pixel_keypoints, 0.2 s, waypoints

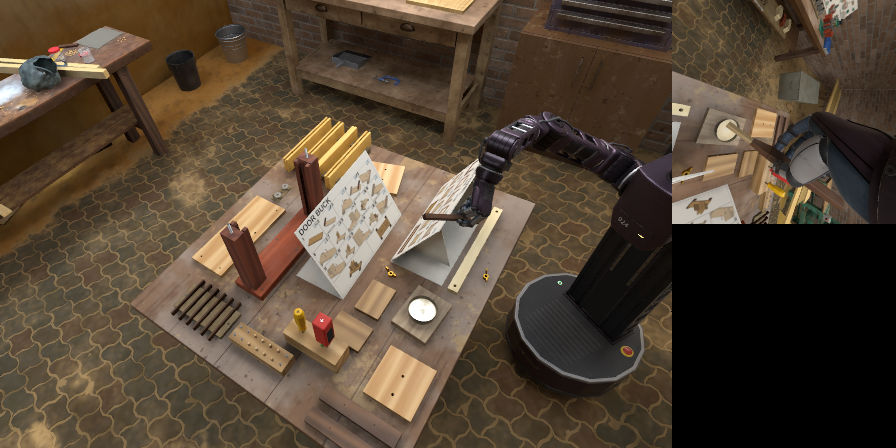R 326 -17 1098, -54 44 71, 18 89 -42, 8, tips 10 30 103, 21 50 104, 1 51 104, -8 34 48, -16 30 49. Base. Camera 1232, -8 -64 -77

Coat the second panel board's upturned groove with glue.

R657472518617497514619508516t504530483i496484493m503485492r500500500l501501500 B500500500
